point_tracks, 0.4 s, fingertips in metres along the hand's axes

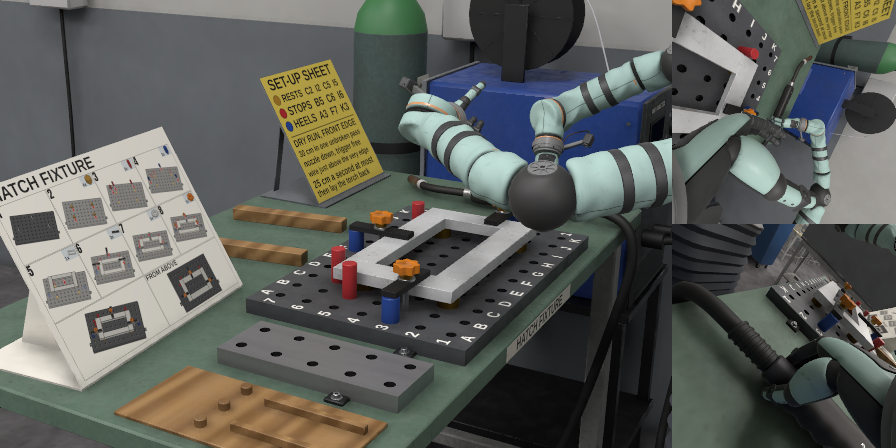R 444 -31 2096, 10 96 27, -42 29 -86, 17, tips 18 27 106, 19 58 106, 5 55 108. L 243 -203 1731, 63 -58 51, -1 -66 -75, 70, tips 13 2 105, 20 -80 105, 6 -81 105. Base. Camera 623, 0 -95 -32
0: (546.7, 151.6, 2.063)
1: (551.3, 205.6, 2.112)
2: (546.9, 210.6, 2.080)
3 thumb: (0.018, 0.027, 0.106)
4 index: (0.019, 0.058, 0.106)
5 middle: (0.005, 0.055, 0.108)
10: (436.3, 142.6, 1.669)
11: (479.7, 84.5, 1.697)
12: (474.4, 124.0, 1.764)
13 thumb: (0.013, 0.002, 0.105)
14 index: (0.020, -0.080, 0.105)
15 middle: (0.006, -0.081, 0.105)
base: (0.000, 0.000, 0.000)

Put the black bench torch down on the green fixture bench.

0: (546.8, 150.8, 2.063)
1: (552.3, 203.8, 2.118)
2: (546.2, 210.8, 2.073)
3 thumb: (0.015, 0.016, 0.105)
4 index: (0.018, 0.069, 0.105)
5 middle: (0.004, 0.065, 0.106)
10: (436.5, 142.3, 1.669)
11: (479.8, 84.3, 1.697)
12: (474.6, 123.6, 1.764)
13 thumb: (0.013, 0.002, 0.104)
15 middle: (0.006, -0.080, 0.105)
